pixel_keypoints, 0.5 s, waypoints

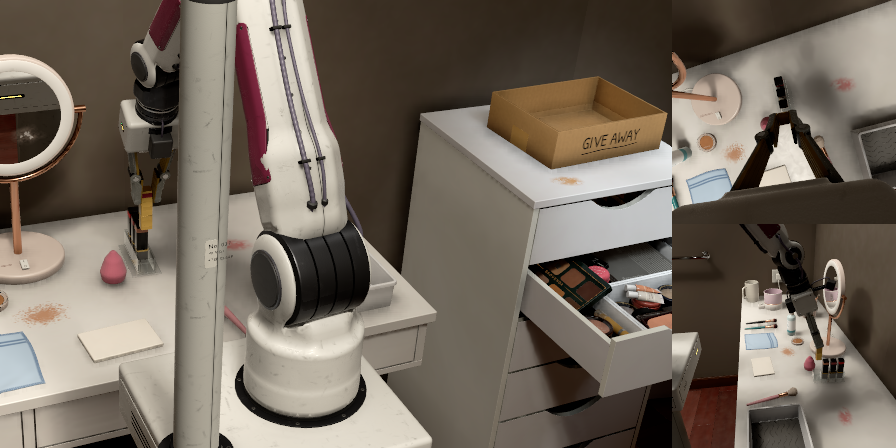R -305 -53 1803, -21 66 72, 92 -11 36, 18. Camera 997, 8 -87 -48

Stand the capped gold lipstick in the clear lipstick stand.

R318392507305471508318469505
